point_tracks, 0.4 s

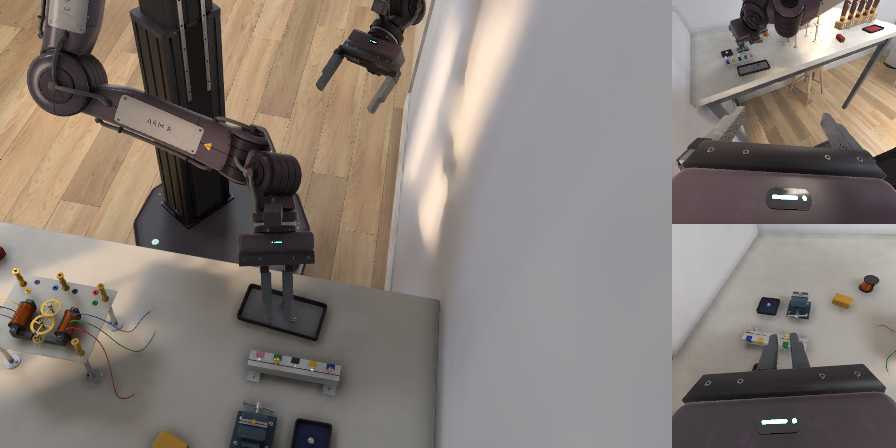R -87 134 888, 3 100 -3, -99 3 -16, 17. L 21 -246 1124, -53 84 -13, -80 -45 41, 110. Camera 888, 11 -61 -78
0: (274.5, 232.5, 0.892)
1: (289.2, 311.9, 0.891)
2: (264.5, 313.2, 0.885)
10: (379.2, 42.9, 1.139)
11: (319.1, 81.4, 1.150)
12: (374.4, 105.9, 1.097)

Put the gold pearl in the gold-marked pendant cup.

0: (274.9, 234.6, 0.893)
1: (289.7, 314.0, 0.892)
2: (265.0, 315.3, 0.886)
10: (379.1, 42.8, 1.139)
11: (319.1, 81.4, 1.150)
12: (374.3, 105.8, 1.097)
